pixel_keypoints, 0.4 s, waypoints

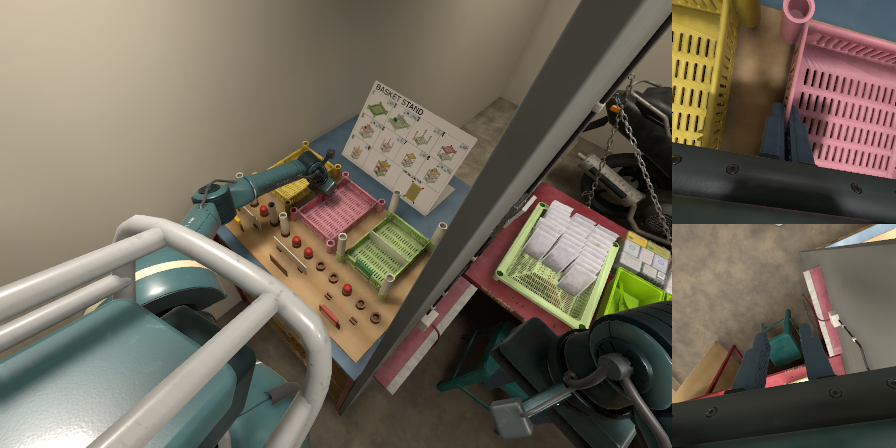R 210 208 388, -6 58 81, -59 -68 44, 32. L -24 -112 1120, 25 29 92, 70 60 -38, 3. Base. Camera 897, 5 -58 -82

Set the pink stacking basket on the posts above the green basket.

R737727500 L483373364496406380494403377 B500500500
